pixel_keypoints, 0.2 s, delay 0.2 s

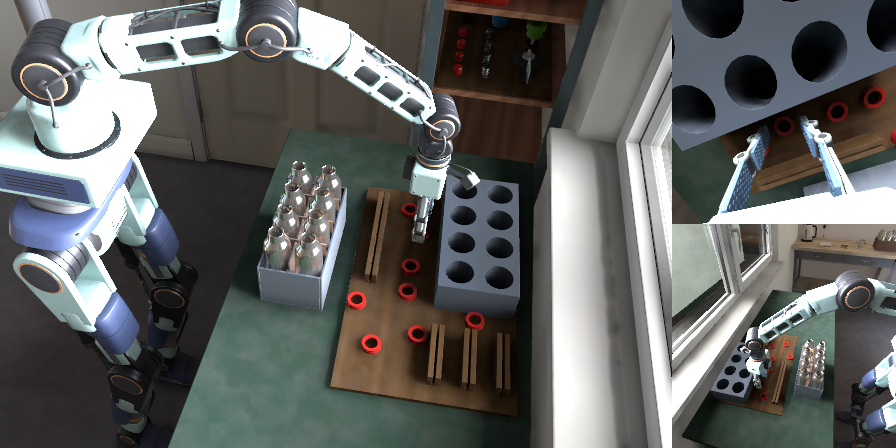R 180 -2 1412, -1 67 74, -29 71 -64, 53. Base. Camera 1101, 1 -66 -75

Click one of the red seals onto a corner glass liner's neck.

R590444509587486508580523509 B500500500
